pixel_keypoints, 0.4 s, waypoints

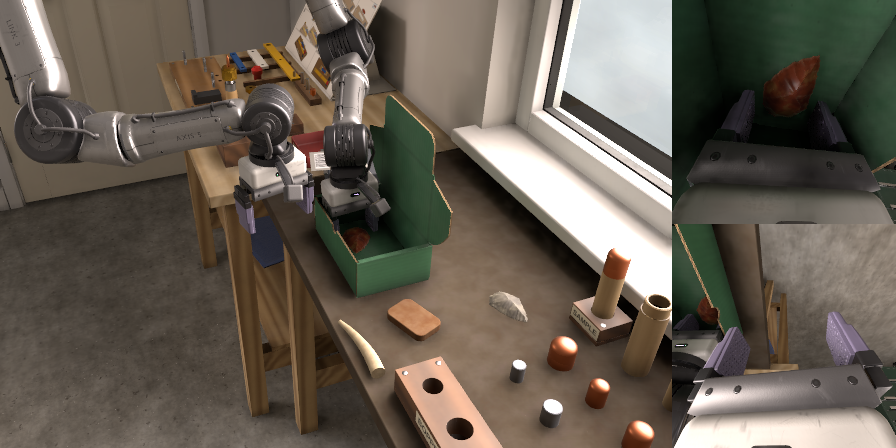R -98 -20 1062, 1 82 58, -84 32 -44, 94. L 32 5 1238, 9 82 56, -93 26 -24, 65. Base. Camera 738, -1 -82 -58

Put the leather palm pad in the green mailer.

L511354454 B500500500
